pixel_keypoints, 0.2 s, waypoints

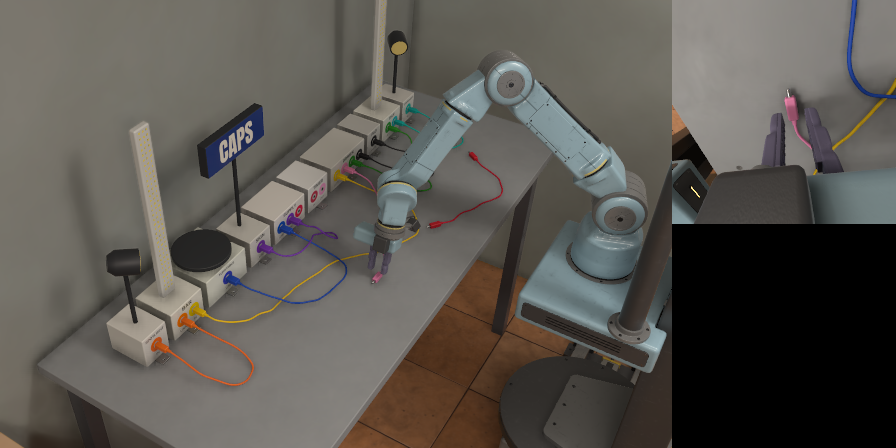R 105 100 1838, -14 88 46, -86 -34 39, 22. Base. Camera 1286, 1 -77 -64

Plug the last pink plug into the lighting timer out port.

R554502506553577506537567506
